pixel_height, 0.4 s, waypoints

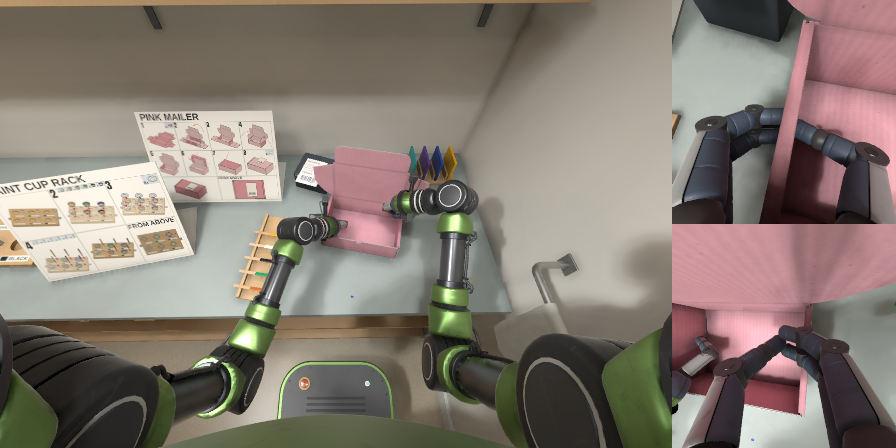R 178 689 475, -9 90 42, 99 14 -7, 0, tips 0 -6 145, 12 3 146, -12 3 146. L -31 783 507, 1 74 67, 100 6 -8, 4, tips 0 15 128, 12 -5 129, -12 -7 128. Base. Head 0 58. Camera 801, 0 85 53, 100 0 0

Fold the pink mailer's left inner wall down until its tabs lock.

R394211111500500500500t500502499i500499500m500499500 L326220014501501500496t500492497i500505498m500504499 B500500500
